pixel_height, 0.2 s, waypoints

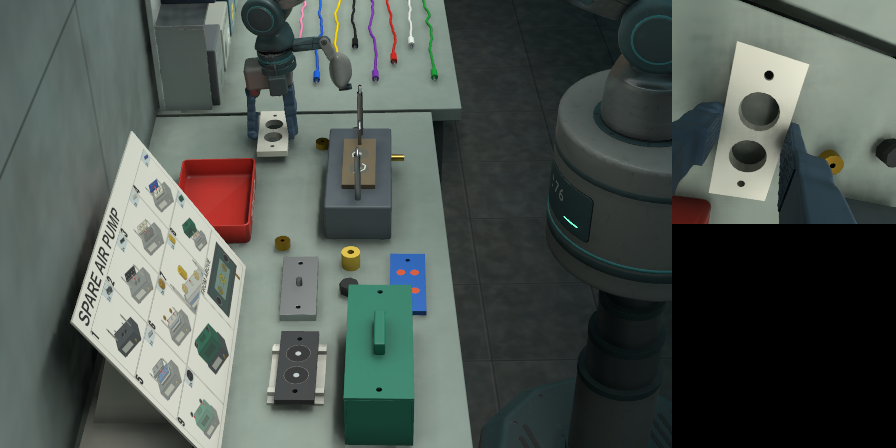R -116 1117 1773, 10 100 0, 100 -10 -1, 55. Camera 1146, -1 60 80, 100 2 0

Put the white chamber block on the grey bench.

R288136014500500500490
